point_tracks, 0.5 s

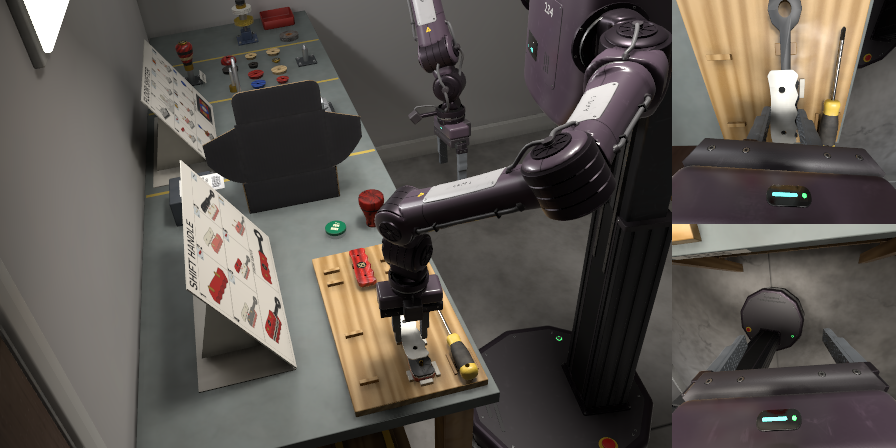R 287 -141 1615, 12 87 47, -23 -44 87, 110. L 139 202 1218, 10 78 62, 99 -13 1, 37. Base. Camera 1851, -10 -78 -62
0: (449.7, 119.7, 1.558)
1: (461.9, 175.8, 1.558)
2: (441.6, 156.6, 1.671)
10: (408.0, 285.2, 1.143)
11: (424.9, 329.4, 1.218)
12: (394.5, 333.6, 1.218)
base: (0.000, 0.000, 0.000)

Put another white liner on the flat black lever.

0: (449.5, 119.6, 1.559)
1: (461.7, 175.7, 1.558)
2: (441.4, 156.7, 1.671)
10: (414.3, 297.5, 1.141)
11: (428.0, 341.5, 1.215)
12: (403.5, 344.9, 1.215)
